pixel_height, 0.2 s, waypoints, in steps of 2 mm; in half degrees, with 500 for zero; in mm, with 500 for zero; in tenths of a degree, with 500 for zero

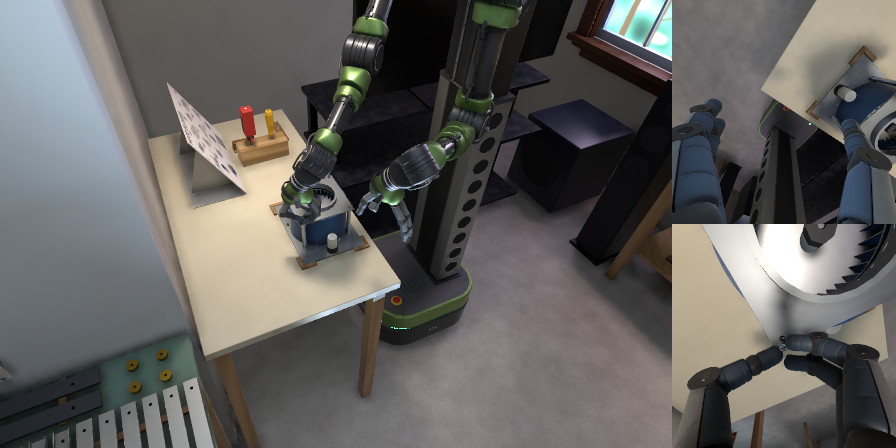R -94 934 938, 8 100 5, 99 -9 7, 1, tips 0 -10 129, 12 10 131, -12 7 130. L 129 828 829, 0 100 0, -81 -1 58, 126, tips 0 75 146, 12 -74 146, -12 -74 147. Base. Camera 1867, 0 71 70, 100 -1 0

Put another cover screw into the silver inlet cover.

R302221463499500501499t500501500i500498499m500500500 L382220520500502500499t500500500i500500500m500500500 B500500500
